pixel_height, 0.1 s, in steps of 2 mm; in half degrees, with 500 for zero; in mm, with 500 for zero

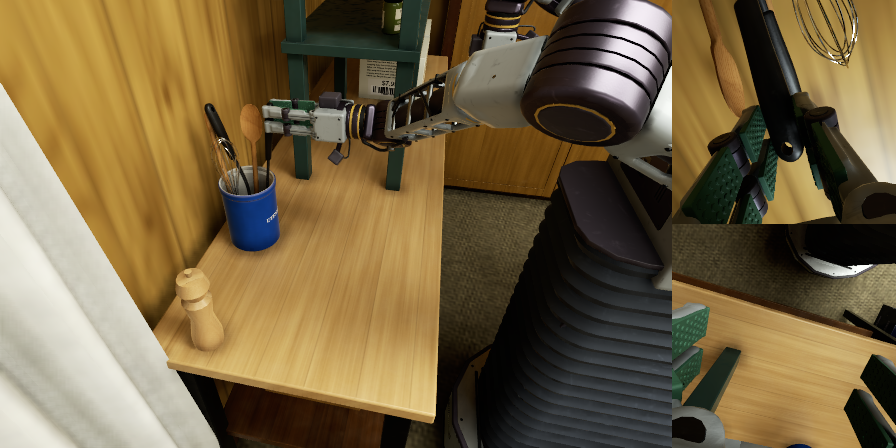R 315 370 861, 0 100 0, -21 0 -98, 112. L -116 360 768, -96 6 27, -27 -5 -96, 25. Camera 1514, 0 64 77, 100 0 0

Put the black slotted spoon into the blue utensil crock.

R482100572500500500500 L276117575499500500491
